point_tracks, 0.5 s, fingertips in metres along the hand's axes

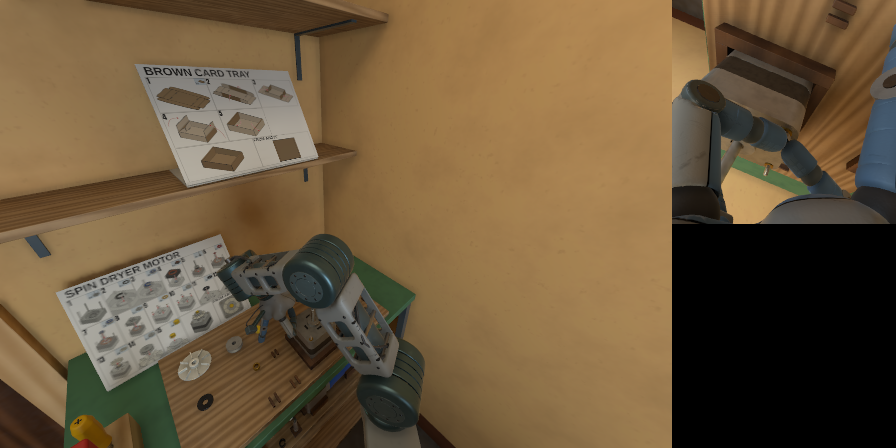R -122 302 733, 39 74 55, -28 -48 83, 2, tips 0 -10 127, 116 0 145, 0 10 128, -116 0 145. Base. Camera 729, 0 -87 -50
0: (274.8, 298.9, 0.667)
1: (295.8, 323.7, 0.724)
2: (294.8, 318.0, 0.742)
3 thumb: (0.000, -0.010, 0.127)
4 index: (0.116, 0.000, 0.145)
5 middle: (0.000, 0.010, 0.128)
6 ring: (-0.116, 0.000, 0.145)
base: (0.000, 0.000, 0.000)

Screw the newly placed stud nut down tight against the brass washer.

0: (281.9, 287.9, 0.704)
1: (292.1, 324.3, 0.723)
2: (297.5, 320.4, 0.735)
3 thumb: (0.000, -0.005, 0.122)
4 index: (0.104, 0.000, 0.153)
5 middle: (0.000, 0.002, 0.119)
6 ring: (-0.103, 0.000, 0.153)
base: (0.000, 0.000, -0.001)
